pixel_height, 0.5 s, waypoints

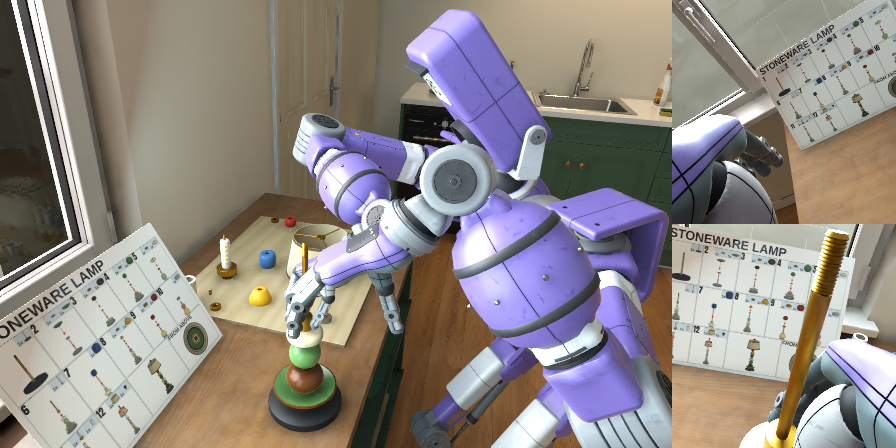R -39 520 694, -19 92 -34, -88 0 48, 21, tips 14 28 125, 24 63 125, 6 64 125, -10 43 56. L 24 360 475, 0 100 0, 100 0 -9, 96, tips 15 12 123, 21 -106 124, 4 -106 125, -13 -107 122. Base. Camera 722, 1 44 90, 100 -3 0

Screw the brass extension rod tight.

R303317201501430499508t500497499i500504500m500505500r500500500 L346320362
